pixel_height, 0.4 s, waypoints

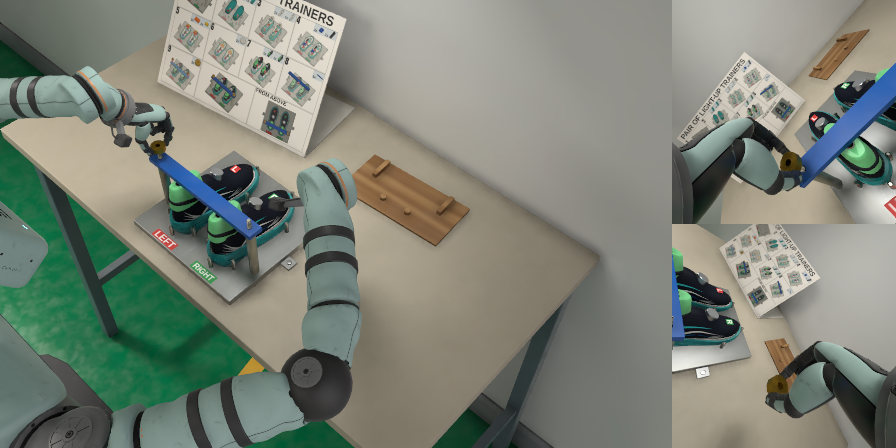R 2 1008 850, 0 100 0, 23 0 97, 11, tips 13 23 104, 12 56 105, 5 38 53. L -320 1024 1034, 0 100 0, -68 0 -73, 13, tips 12 -22 104, 13 -56 105, 5 -38 53. Base. Camera 1195, 1 77 64, 100 -1 0

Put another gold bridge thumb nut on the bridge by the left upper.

R332216187500500500489t502521492i503479493m500500500 L158149161500500500487t503486497i501512497m500500501 B500500500
